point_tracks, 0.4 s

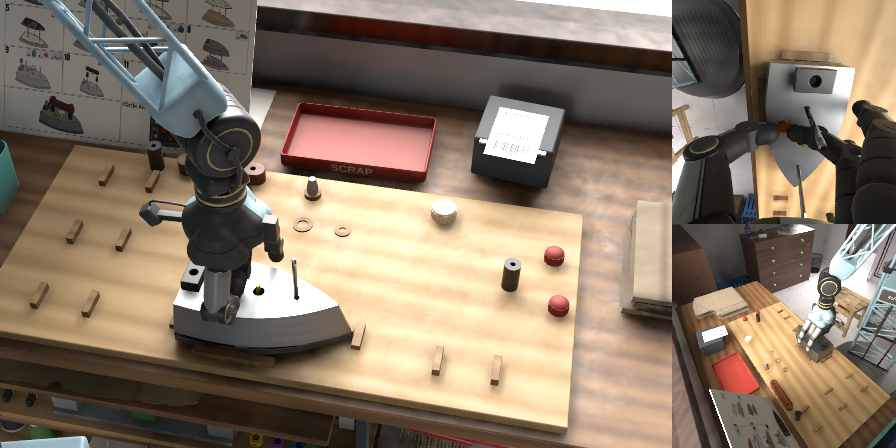R -130 95 1325, 1 72 70, 21 -68 70, 8, tips 0 -18 159, 30 95 176, 0 13 161, -30 95 176. Base. Camera 1088, -2 -71 -71
0: (225.0, 230.5, 1.241)
1: (230.2, 305.5, 1.315)
2: (236.2, 289.6, 1.334)
3: (0.000, -0.018, 0.159)
4: (0.030, 0.095, 0.176)
5: (0.000, 0.013, 0.161)
6: (-0.030, 0.095, 0.176)
base: (0.000, 0.000, 0.000)

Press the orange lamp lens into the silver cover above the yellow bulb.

0: (225.2, 232.9, 1.244)
1: (230.3, 308.0, 1.317)
2: (236.6, 291.2, 1.338)
5: (0.000, 0.014, 0.161)
6: (-0.030, 0.094, 0.177)
